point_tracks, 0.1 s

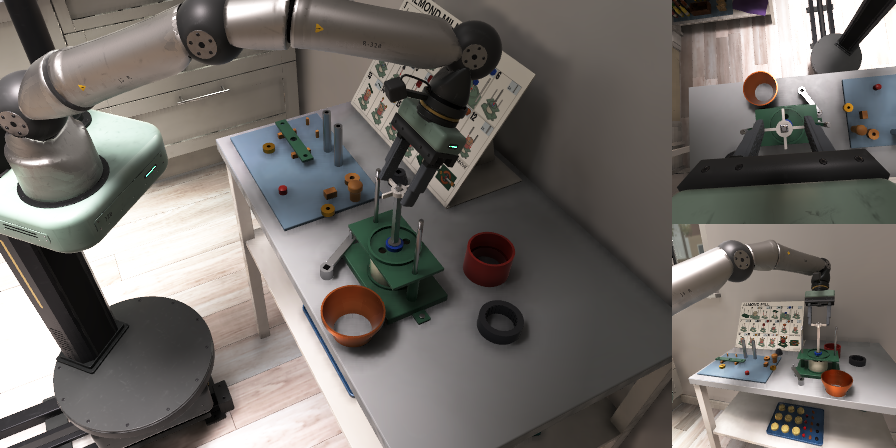R 95 -59 887, -39 78 49, -43 -63 65, 57. Camera 806, -1 -71 -71
0: (434.6, 116.4, 0.828)
1: (410.3, 199.6, 0.862)
2: (385.1, 170.2, 0.912)

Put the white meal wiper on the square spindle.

0: (432.9, 130.4, 0.845)
1: (407.3, 209.4, 0.882)
2: (385.8, 183.7, 0.926)
